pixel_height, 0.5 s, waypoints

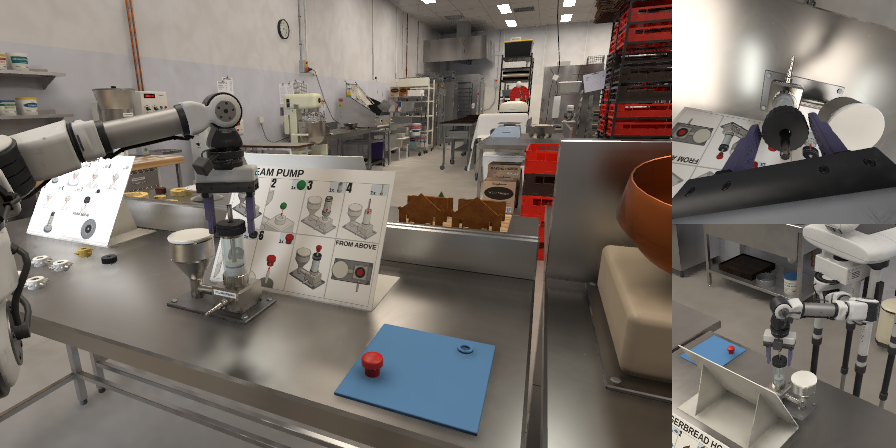R -214 226 814, 0 100 -1, -100 0 1, 66. Camera 405, -1 27 96, 100 3 0

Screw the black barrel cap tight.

R230225179501370501500
